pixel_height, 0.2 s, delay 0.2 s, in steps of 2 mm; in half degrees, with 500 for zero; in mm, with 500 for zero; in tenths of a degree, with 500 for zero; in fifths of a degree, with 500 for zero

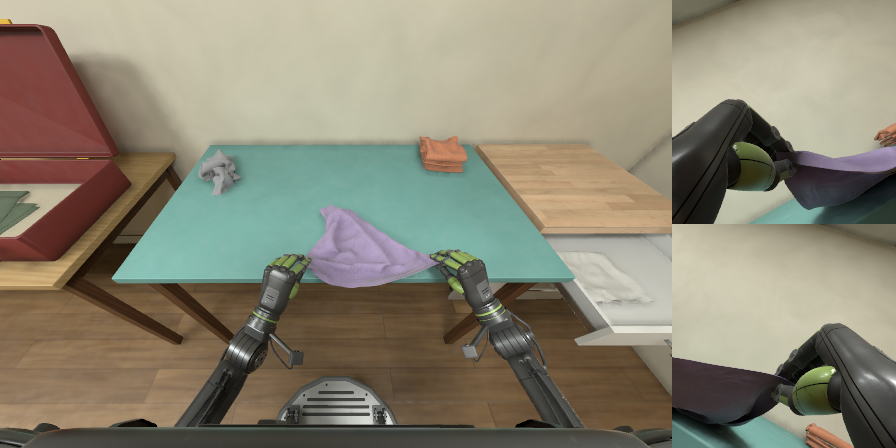R 257 488 319, -47 30 83, -14 -95 27, 0, tips 14 41 125, 20 53 126, 4 48 126, -12 47 122, -27 49 109. L -79 486 308, 41 31 86, -12 95 -28, 0, tips 14 -42 125, 21 -51 126, 3 -49 126, -13 -47 122, -28 -49 110. Base. Head 0 48. Camera 1365, 0 74 67, 100 0 0

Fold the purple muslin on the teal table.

R431235466480500492500t503520492i500487495m500495497r500500500l500500500 L294238466480503507500t502481493i499512495m501506497r500500500l500500500 B500500500
